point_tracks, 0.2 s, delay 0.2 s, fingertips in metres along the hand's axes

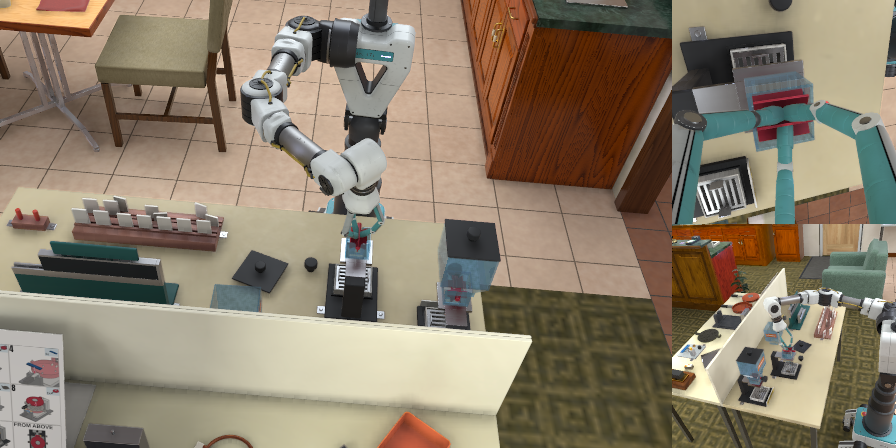R 54 23 1592, -2 53 85, 63 -65 42, 0, tips 0 -5 198, 5 2 199, -7 5 199. Camera 1357, 6 -70 -71
0: (359.2, 205.5, 1.490)
1: (354.4, 235.1, 1.588)
2: (359.4, 229.7, 1.596)
3 thumb: (0.000, -0.005, 0.198)
4 index: (0.005, 0.002, 0.199)
5 middle: (-0.007, 0.005, 0.199)

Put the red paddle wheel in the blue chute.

0: (357.1, 208.8, 1.501)
1: (353.9, 238.9, 1.598)
2: (358.8, 233.5, 1.606)
3 thumb: (0.000, 0.002, 0.195)
4 index: (-0.008, -0.004, 0.193)
5 middle: (0.005, -0.002, 0.194)
